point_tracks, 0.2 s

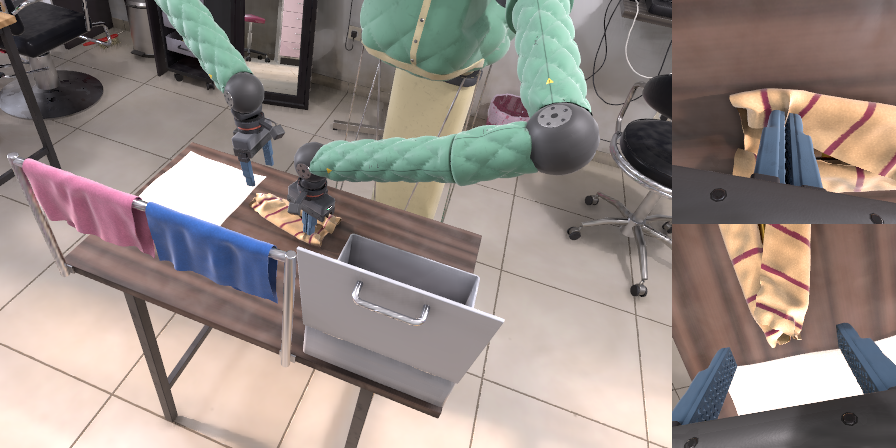R -190 -133 1219, 7 76 64, -38 62 -69, 85. L -68 11 1223, -9 72 69, -78 -49 40, 2. Camera 1653, 10 -72 -69
0: (250.5, 127.1, 1.141)
1: (269.0, 158.7, 1.255)
2: (248.5, 181.4, 1.183)
10: (310.6, 191.2, 1.140)
11: (304.7, 225.4, 1.228)
12: (311.3, 229.7, 1.219)

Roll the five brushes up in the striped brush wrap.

0: (250.5, 127.0, 1.141)
1: (269.0, 158.6, 1.255)
2: (248.5, 181.3, 1.183)
10: (312.9, 184.7, 1.131)
11: (305.8, 219.5, 1.218)
12: (313.6, 224.4, 1.208)
